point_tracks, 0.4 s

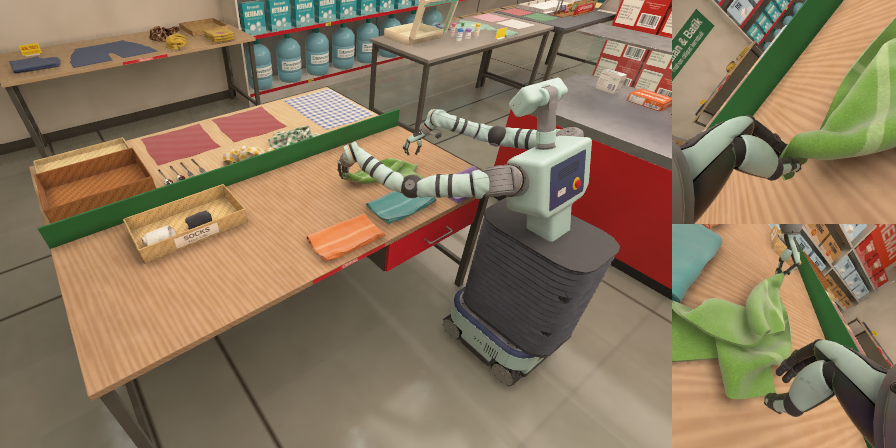R 373 -348 1975, 1 77 64, -100 1 -1, 26, tips 12 20 104, 18 59 105, 3 58 105. L 34 -219 1841, -1 76 65, 48 57 -67, 0, tips 15 -31 105, 18 -43 106, 4 -34 103. Base. Camera 1814, 0 -77 -64
0: (414.1, 129.4, 1.898)
1: (415.9, 151.8, 1.975)
2: (406.6, 152.0, 1.974)
3: (0.012, 0.020, 0.104)
4: (0.018, 0.059, 0.105)
5: (0.003, 0.058, 0.105)
10: (342.9, 152.0, 1.763)
11: (343.4, 176.0, 1.835)
12: (341.3, 173.9, 1.848)
13: (0.015, -0.031, 0.105)
14: (0.018, -0.043, 0.106)
15: (0.004, -0.034, 0.103)
base: (0.000, 0.000, 0.000)

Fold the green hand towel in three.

0: (410.1, 132.3, 1.912)
1: (411.8, 154.5, 1.989)
2: (402.5, 154.6, 1.988)
3: (0.013, 0.020, 0.104)
4: (0.018, 0.058, 0.106)
10: (342.7, 153.2, 1.768)
11: (343.4, 177.2, 1.838)
12: (341.2, 175.1, 1.851)
13: (0.017, -0.066, 0.086)
14: (0.015, -0.019, 0.093)
15: (0.005, -0.027, 0.099)
